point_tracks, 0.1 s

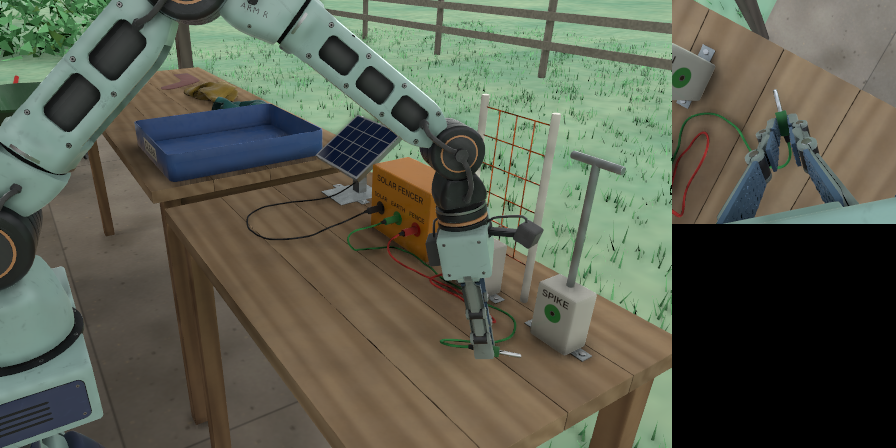R 205 162 771, 23 91 35, -28 41 -87, 14. Base. Camera 1415, 0 -90 -44
0: (469.4, 263.1, 0.729)
1: (482.7, 332.1, 0.786)
2: (481.4, 346.2, 0.756)
base: (0.000, 0.000, 0.000)

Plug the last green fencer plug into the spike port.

0: (482.3, 261.3, 0.728)
1: (490.5, 326.9, 0.791)
2: (496.3, 335.4, 0.773)
